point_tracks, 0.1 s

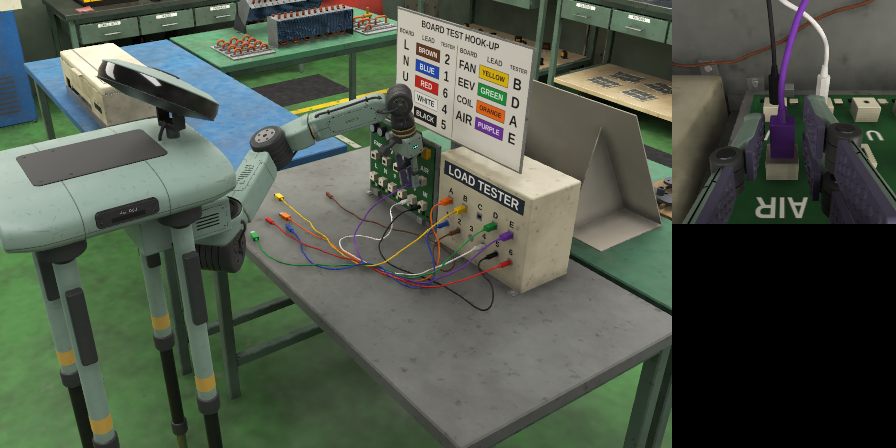R 211 -125 2031, 18 80 57, -53 -40 74, 26. Base. Camera 1900, -2 -87 -49
0: (405.0, 141.0, 1.963)
1: (415.6, 181.2, 2.014)
2: (405.5, 175.4, 2.048)
base: (0.000, 0.000, 0.000)

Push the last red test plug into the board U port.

0: (403.9, 140.4, 1.960)
1: (414.5, 180.7, 2.010)
2: (404.4, 174.8, 2.045)
